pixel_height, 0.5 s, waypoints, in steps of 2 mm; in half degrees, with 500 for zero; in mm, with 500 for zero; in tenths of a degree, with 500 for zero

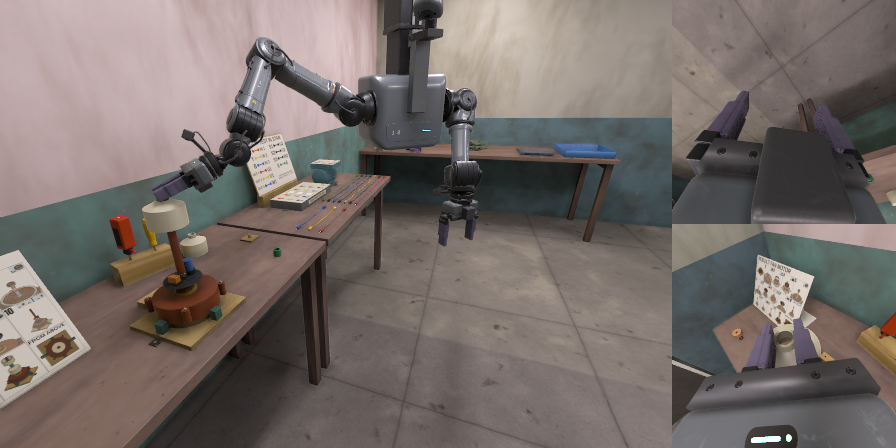R -435 207 731, -79 37 -48, -52 -1 85, 28. L 369 426 894, 0 100 0, -93 0 -37, 94. Base. Camera 1374, -1 38 93, 100 3 0

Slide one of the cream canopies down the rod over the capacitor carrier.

R160194581500500500472 L455237474 B500500500
